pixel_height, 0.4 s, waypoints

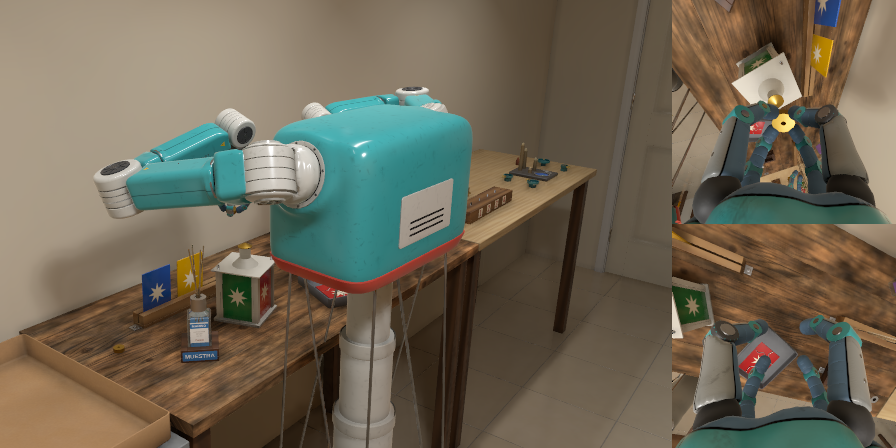R -92 562 1867, -26 95 17, 85 14 50, 50, tips 0 -32 123, 32 0 123, 0 32 123, -32 0 122. L -232 525 1577, -10 95 29, -99 -8 -7, 20, tips 0 16 122, 17 0 122, 0 -17 123, -16 0 123. Base. Camera 829, 1 33 94, 100 -3 0

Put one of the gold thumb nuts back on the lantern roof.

R296188266500500500501t500500500i501500500m500500500r500500500 L265206283497476485485t500490495i485500493m500515493r515500492 B500500500
